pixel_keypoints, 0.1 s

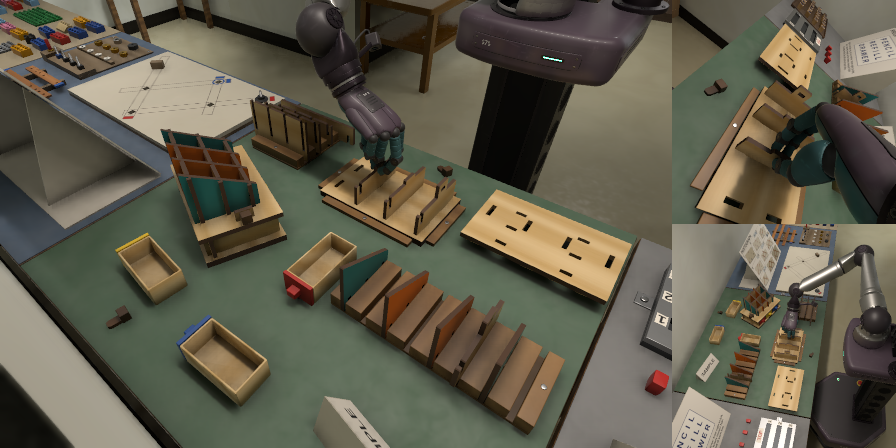R 77 -105 742, 3 75 66, 75 42 -51, 3, tips 14 38 125, 24 56 125, 7 57 125, -10 43 56, -22 42 51. Base. Camera 1277, -2 -72 -69

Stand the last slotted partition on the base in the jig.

R545314501535406503549415499t500498500i500504500m500504500r500500500l500500500
